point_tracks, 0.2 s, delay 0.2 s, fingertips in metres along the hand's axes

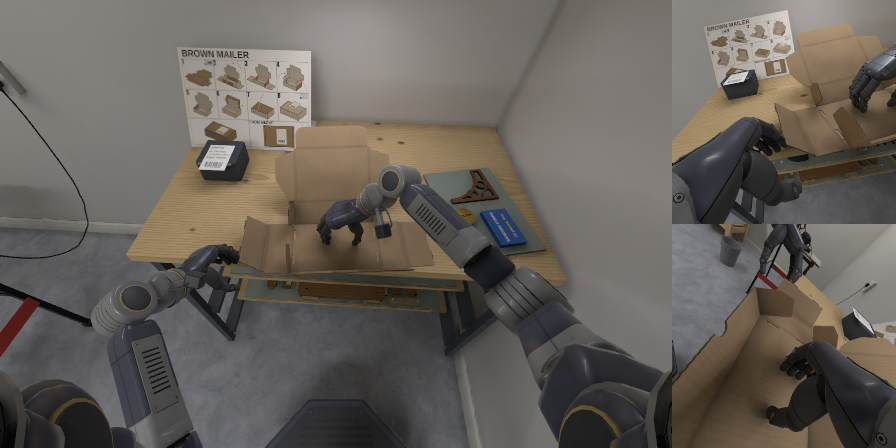R 13 43 738, -1 61 79, -99 -8 6, 54, tips 15 12 124, 21 81 125, 4 81 125, -12 82 122, -27 84 109. L -231 112 655, 46 41 79, 12 85 -51, 53, tips 15 -13 125, 20 -81 126, 4 -81 126, -12 -82 122, -28 -84 109. Base. Head 0 52. Camera 1473, 0 -62 -79
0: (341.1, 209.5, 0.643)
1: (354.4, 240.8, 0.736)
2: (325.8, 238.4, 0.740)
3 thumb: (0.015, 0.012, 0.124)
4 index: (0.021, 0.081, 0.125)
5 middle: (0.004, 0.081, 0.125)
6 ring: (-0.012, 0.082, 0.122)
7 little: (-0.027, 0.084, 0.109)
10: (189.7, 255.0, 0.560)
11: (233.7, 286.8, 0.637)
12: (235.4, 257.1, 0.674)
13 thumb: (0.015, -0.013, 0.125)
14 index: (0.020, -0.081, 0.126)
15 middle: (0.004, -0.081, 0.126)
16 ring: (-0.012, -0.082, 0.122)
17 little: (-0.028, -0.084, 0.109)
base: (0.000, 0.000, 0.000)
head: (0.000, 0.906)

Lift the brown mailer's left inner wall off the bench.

0: (341.6, 214.4, 0.656)
1: (351.8, 244.6, 0.749)
2: (329.5, 242.7, 0.752)
3 thumb: (0.015, 0.021, 0.124)
4 index: (0.021, 0.077, 0.125)
5 middle: (0.004, 0.084, 0.126)
6 ring: (-0.012, 0.081, 0.122)
10: (203.5, 238.8, 0.542)
11: (238.8, 276.6, 0.623)
12: (250.7, 246.1, 0.651)
13 thumb: (0.016, -0.013, 0.125)
14 index: (0.024, -0.080, 0.126)
15 middle: (0.004, -0.081, 0.125)
